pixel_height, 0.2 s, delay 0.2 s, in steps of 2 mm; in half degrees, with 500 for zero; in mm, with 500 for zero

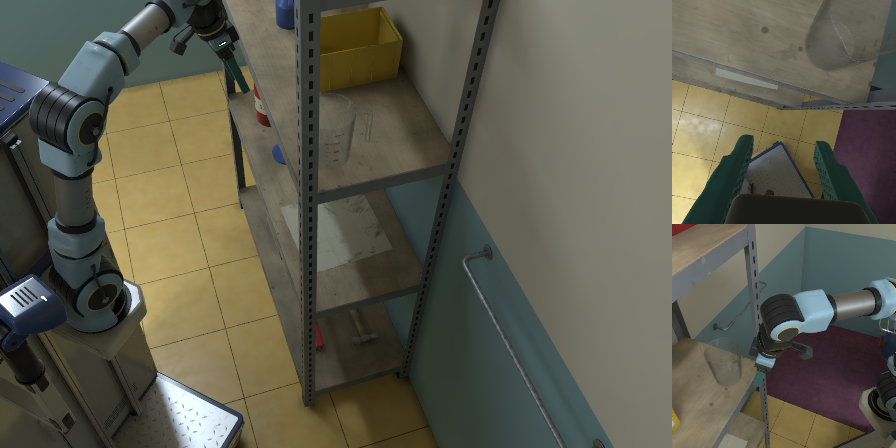R -182 1025 1200, 30 95 2, 47 -14 -87, 50. Camera 2403, 2 79 62, 100 -3 0

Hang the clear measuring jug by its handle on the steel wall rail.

R283082678505520494500
